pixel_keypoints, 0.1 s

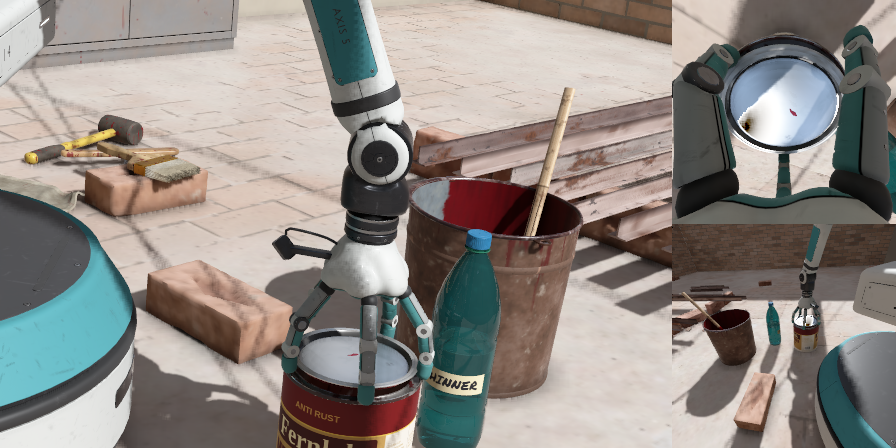R 23 153 1313, -11 93 34, 91 -5 41, 146, tips 0 -82 147, 93 -30 144, 48 65 147, -47 65 147, -93 -30 144. Camera 792, 10 -93 -34

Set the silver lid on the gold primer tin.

R530554500459704503575686498t500506501i500500500m497495501r503495501l500500500
